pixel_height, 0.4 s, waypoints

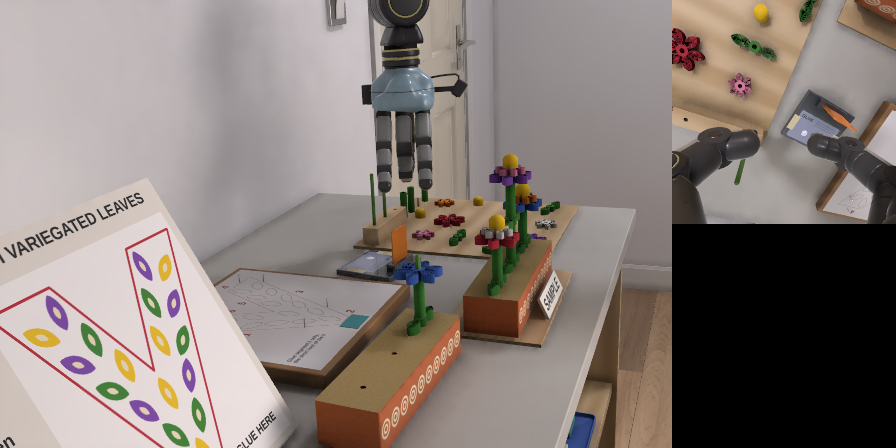R 95 309 1259, 0 100 -6, -10 -6 -99, 42, tips 0 -34 158, 30 125 157, 0 31 161, -30 123 158. Camera 442, -2 29 96, 100 7 0

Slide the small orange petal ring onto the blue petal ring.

R426173100500500500501t500500500i500500500m500499500r500502498
